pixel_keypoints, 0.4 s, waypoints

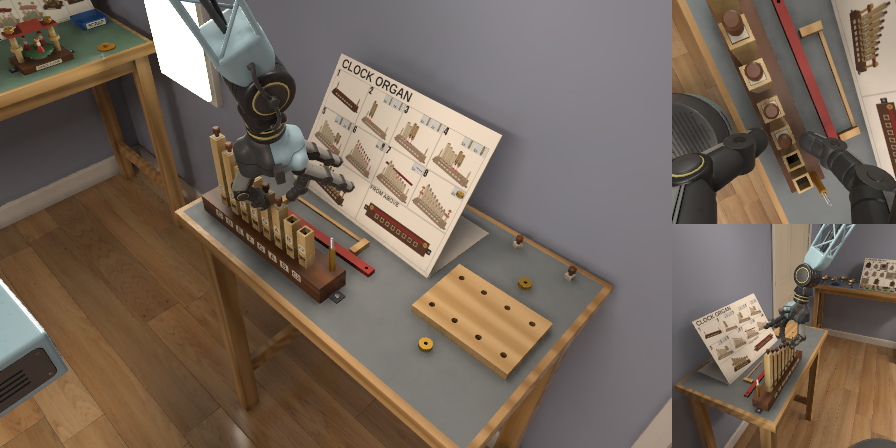R -105 -50 977, 0 53 85, 94 -29 17, 30, tips 0 -28 176, 30 123 158, 0 25 178, -30 124 158. Camera 796, 0 -73 -68

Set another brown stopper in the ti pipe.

R434378484426450485456438486t500501500i500500499m500501500r500500500
